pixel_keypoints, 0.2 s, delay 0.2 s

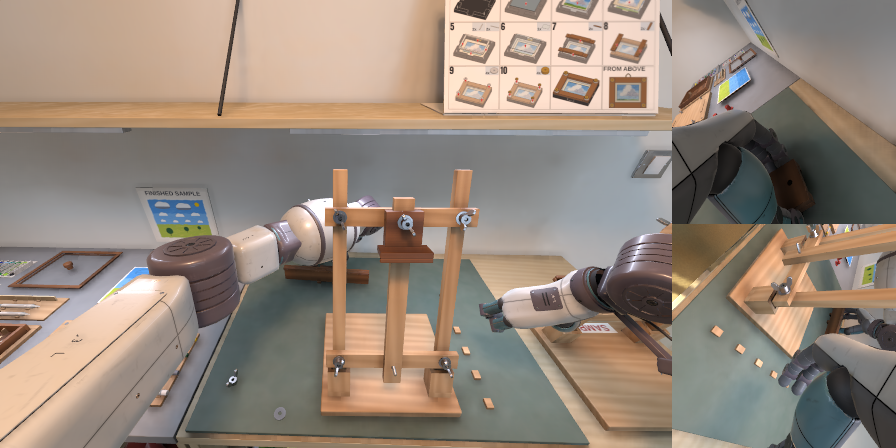R 383 196 540, 43 45 78, -89 11 44, 78, tips 21 9 153, 34 107 155, 9 107 154. L -26 152 864, 0 86 50, 100 5 -9, 52, tips 22 -23 153, 34 -95 154, 9 -95 154. Base. Head 0 30. Camera 1443, 0 -87 -50

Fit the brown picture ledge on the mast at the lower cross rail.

R697626501t500500500i500500500m500500500 L490519494499566495482564494t502464491i499518497m499518495
